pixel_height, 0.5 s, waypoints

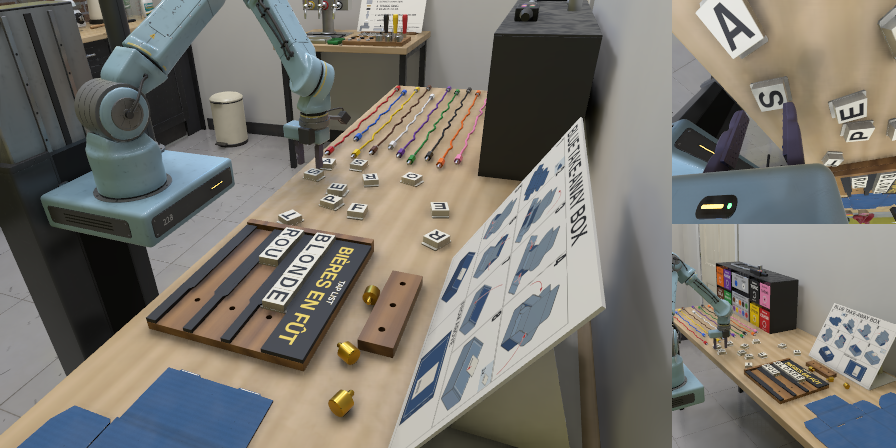R -60 429 1050, 0 100 1, 84 0 -55, 42. Base. Camera 473, -2 49 87, 100 4 0

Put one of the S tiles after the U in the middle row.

R320170022
